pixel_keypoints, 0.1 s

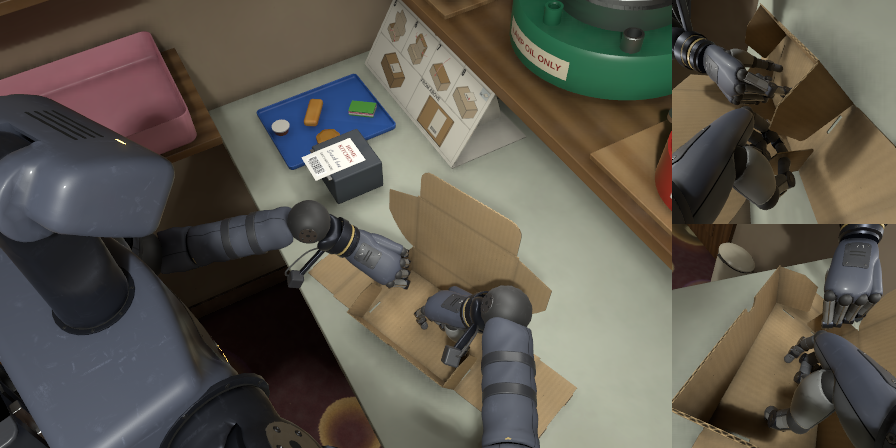R 187 202 1166, 11 62 78, -69 -52 50, 41, tips 13 9 123, 15 88 124, 6 43 75, -10 40 66, -21 39 60. L 115 92 1232, 48 16 86, -72 -49 49, 0, tips 17 -37 106, 19 -50 108, 7 -46 63, -10 -42 56, -22 -41 51. Base. Camera 1064, -10 -62 -78

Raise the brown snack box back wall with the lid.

R606624508616689511595664504t500505500i500495500m500500500r500500500l501500499 L533562501557568501566576501t502493496i501507495m500500500r500500500l501501501 B500500500
